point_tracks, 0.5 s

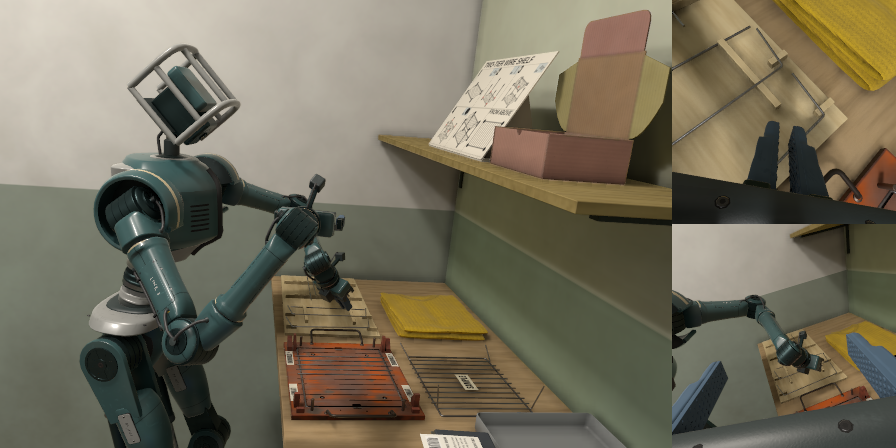R -49 -15 1223, 11 -11 99, 99 11 -9, 110. L 30 246 1708, 39 67 63, 70 22 -67, 11. Base. Camera 691, 9 -97 -21
0: (303.7, 222.0, 1.104)
1: (283.2, 212.7, 1.229)
2: (342.3, 219.3, 1.217)
10: (329.0, 280.3, 1.632)
11: (348.4, 305.9, 1.698)
12: (341.1, 302.6, 1.719)
base: (0.000, 0.000, 0.000)

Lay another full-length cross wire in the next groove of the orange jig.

0: (303.7, 221.8, 1.104)
1: (283.2, 212.5, 1.229)
2: (342.3, 219.2, 1.217)
10: (328.0, 268.5, 1.742)
11: (341.3, 290.3, 1.825)
12: (332.9, 288.1, 1.839)
